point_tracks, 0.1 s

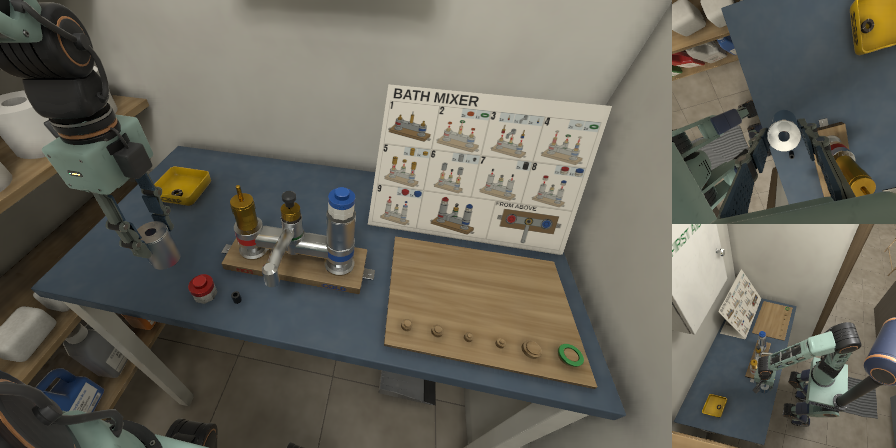R -302 14 517, -2 70 71, 21 -69 69, 49. Base. Camera 528, 2 -70 -71
0: (114.7, 171.5, 0.432)
1: (136.0, 247.4, 0.494)
2: (162.0, 217.2, 0.541)
base: (0.000, 0.000, 0.000)

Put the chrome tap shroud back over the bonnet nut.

0: (117.3, 137.9, 0.408)
1: (141.3, 220.1, 0.472)
2: (164.7, 195.0, 0.513)
